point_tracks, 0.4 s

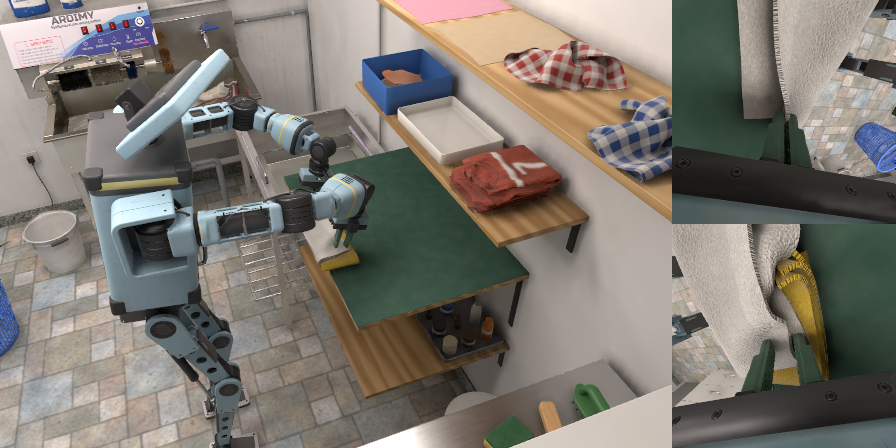R 16 62 1759, -26 80 54, 92 4 39, 23. L -90 -81 1940, -23 80 55, -93 -1 -37, 3. Base. Camera 2092, -5 -77 -64
0: (350.6, 212.1, 1.694)
1: (333.8, 242.4, 1.751)
2: (346.3, 242.7, 1.768)
10: (316.6, 170.7, 1.874)
11: (306.4, 199.8, 1.936)
12: (312.5, 200.0, 1.945)
base: (0.000, 0.000, 0.000)

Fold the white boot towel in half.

0: (352.6, 214.5, 1.686)
1: (335.6, 244.9, 1.742)
2: (348.2, 245.2, 1.759)
10: (316.7, 170.7, 1.874)
11: (306.8, 199.8, 1.937)
12: (312.1, 200.0, 1.944)
